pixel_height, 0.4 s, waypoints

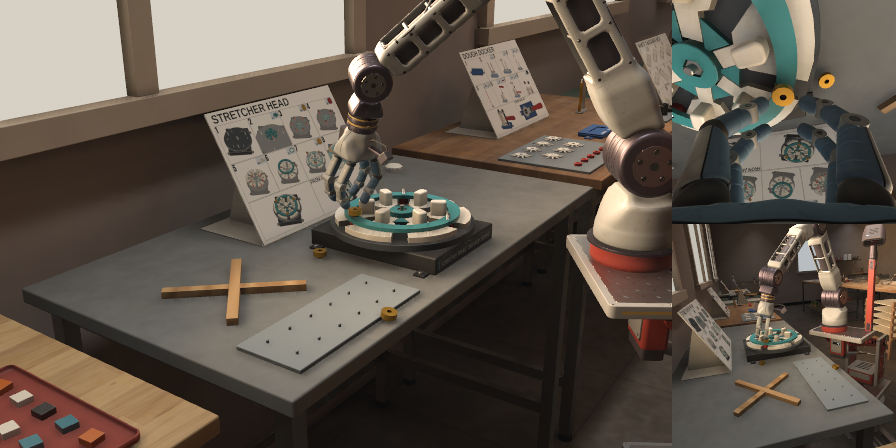R 19 470 1471, -16 97 18, -76 0 -65, 32, tips 18 -24 147, 18 24 146, -18 24 147, -18 -24 147. Base. Camera 584, -1 34 94, 100 2 0

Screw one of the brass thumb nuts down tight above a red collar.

R346196114500419500499i500500500m500500500r500500500 B500500500
